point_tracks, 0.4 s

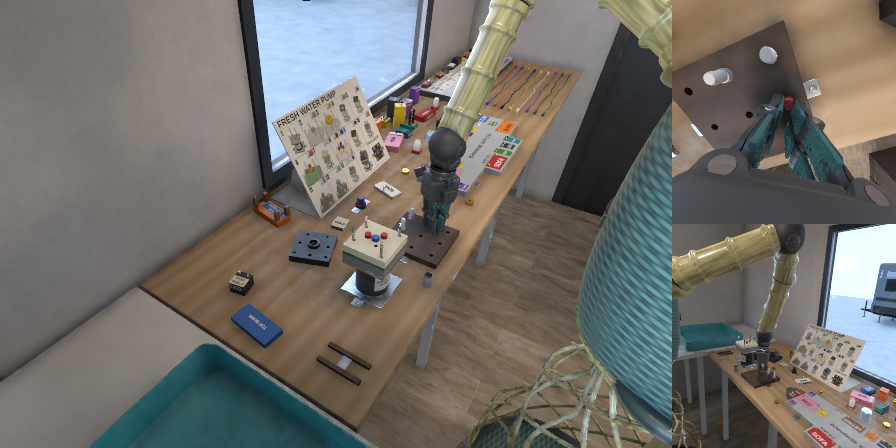R 264 -5 1128, 1 78 62, 95 -20 24, 14. Base. Camera 744, 0 -78 -63
0: (439.2, 183.8, 1.054)
1: (427.2, 222.4, 1.124)
2: (438.2, 219.9, 1.133)
base: (0.000, 0.000, 0.000)

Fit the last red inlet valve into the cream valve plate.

0: (441.1, 163.2, 1.008)
1: (429.4, 204.6, 1.079)
2: (438.9, 202.6, 1.086)
